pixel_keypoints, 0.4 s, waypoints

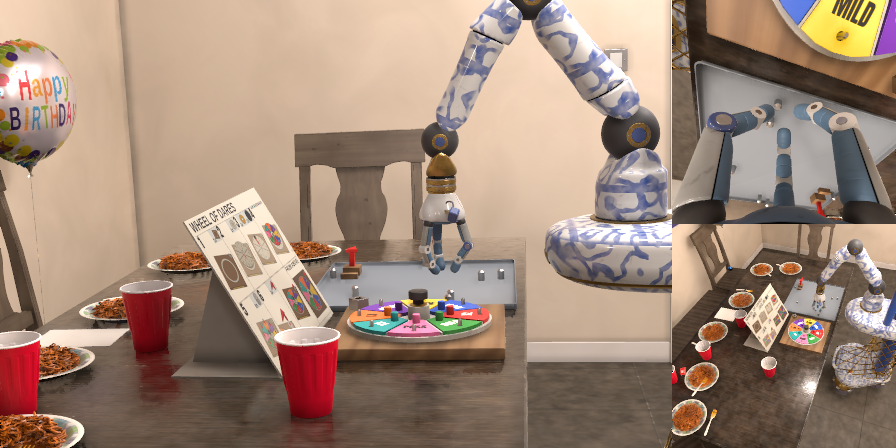R 216 83 2176, 5 99 15, -93 -1 36, 27, tips 0 -21 147, 19 11 147, -18 11 146. Base. Camera 1292, -5 -99 -16

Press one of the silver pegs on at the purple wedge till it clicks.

R609497511621584512601584510i500500500m500500500 B500500500
